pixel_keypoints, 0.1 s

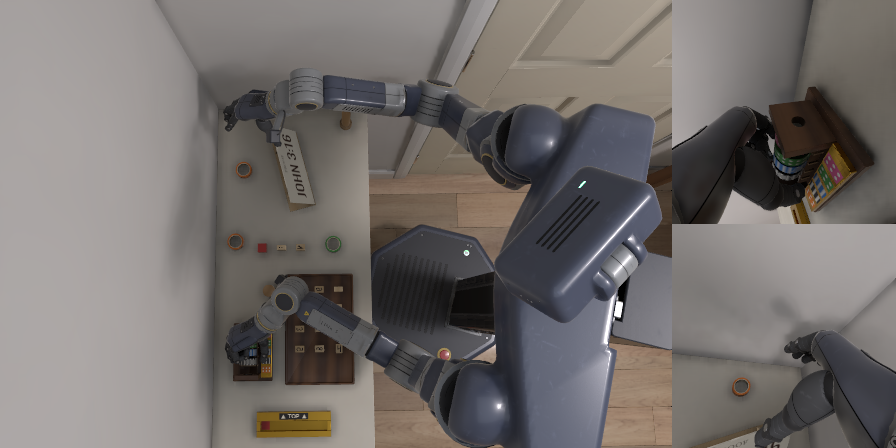R -188 -205 1260, -9 39 92, -94 -34 5, 96, tips 15 -12 123, 21 106 124, 4 106 125, -13 107 122, -28 104 102. L -212 322 1330, 1 84 54, 100 -1 0, 37, tips 14 -11 124, 15 -82 125, 7 -44 72, -10 -41 63, -22 -40 57. Base. Camera 1405, 0 -15 -99

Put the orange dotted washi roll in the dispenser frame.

R414318500t500500500i500500500 L405643480423699482397699482t500500500i500500500m500500502r500500501l500500501 B500500500
